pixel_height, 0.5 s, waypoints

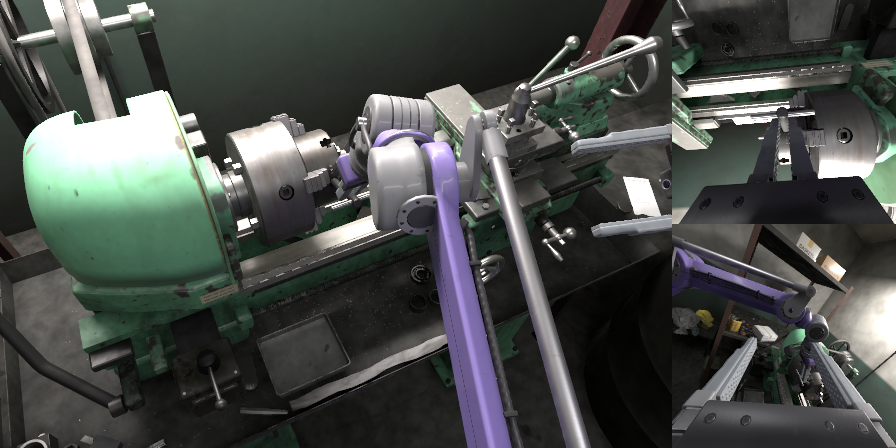R 280 387 353, -99 7 -12, -14 -41 90, 80. L 31 589 522, -18 90 40, -91 0 -42, 11. Camera 992, 1 79 61, 100 -2 0

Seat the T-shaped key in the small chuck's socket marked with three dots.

R595186605 L347190403500500500510
